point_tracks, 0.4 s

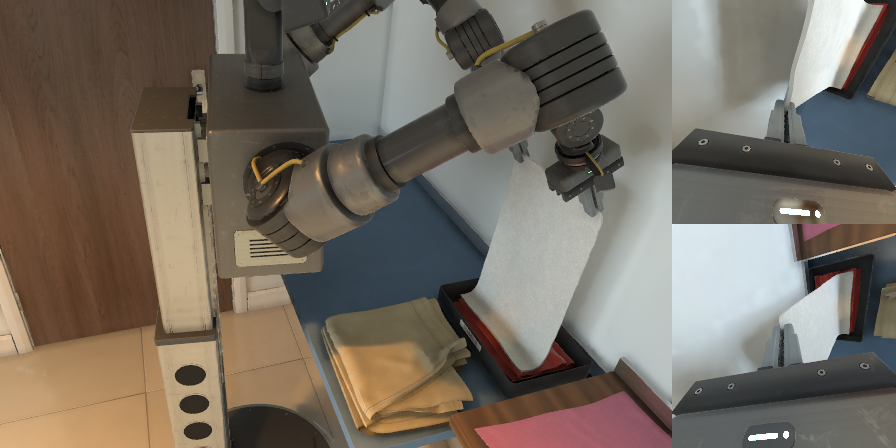R 448 -30 975, 45 64 62, -84 55 4, 4. L 380 -143 1149, 45 64 62, -84 55 4, 3. Base. Camera 924, 5 -83 -56
0: (580.1, 156.4, 0.901)
1: (598.1, 202.0, 0.975)
2: (586.5, 209.4, 0.976)
10: (504.9, 108.5, 1.075)
11: (515.4, 156.5, 1.150)
12: (524.9, 150.3, 1.149)
base: (0.000, 0.000, 0.000)

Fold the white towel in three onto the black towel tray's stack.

0: (585.0, 167.0, 0.918)
1: (603.7, 209.6, 0.992)
2: (591.0, 217.9, 0.993)
10: (510.1, 117.8, 1.092)
11: (521.2, 163.6, 1.168)
12: (529.4, 158.2, 1.167)
